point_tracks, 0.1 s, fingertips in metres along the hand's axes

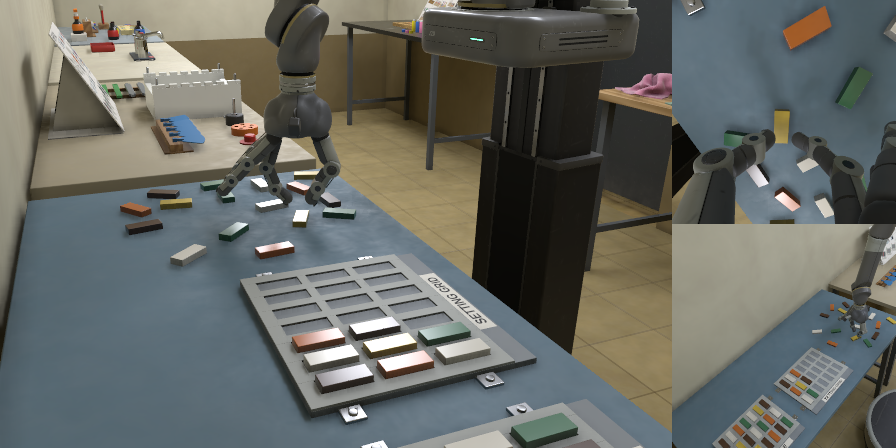R -65 -55 1134, -1 93 37, -100 -3 5, 21, tips 0 -24 176, 30 125 157, 0 21 178, -30 125 157. Base. Camera 419, 0 -93 -37
0: (297.0, 123.5, 1.090)
1: (309.3, 191.8, 1.133)
2: (285.8, 191.1, 1.135)
3 thumb: (0.000, -0.024, 0.176)
4 index: (0.030, 0.125, 0.157)
5 middle: (0.000, 0.021, 0.178)
6 ring: (-0.030, 0.125, 0.157)
base: (0.000, 0.000, 0.000)

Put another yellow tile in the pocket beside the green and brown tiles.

0: (297.1, 130.7, 1.093)
1: (306.6, 198.5, 1.136)
2: (288.7, 197.9, 1.138)
3 thumb: (0.000, -0.019, 0.176)
5 middle: (0.000, 0.016, 0.178)
6 ring: (-0.030, 0.124, 0.157)
